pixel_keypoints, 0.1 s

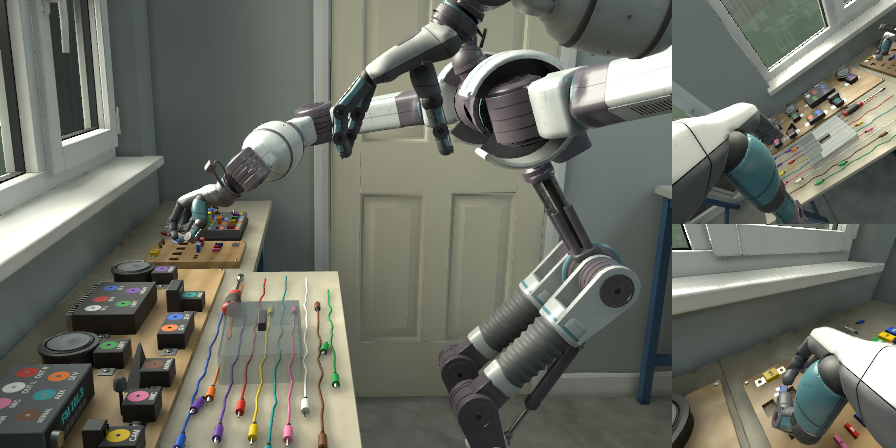R -384 43 1568, -38 92 -12, -68 -19 71, 4, tips 25 39 133, 27 73 136, 9 55 84. L 85 -115 922, 0 97 25, 100 0 -1, 119, tips 22 14 152, 30 -130 154, 6 -130 154. Base. Camera 487, 0 -97 -25

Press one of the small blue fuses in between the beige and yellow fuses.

R357451483352525500348523495t500502499i500497499m500500500 L560251500 B500500500
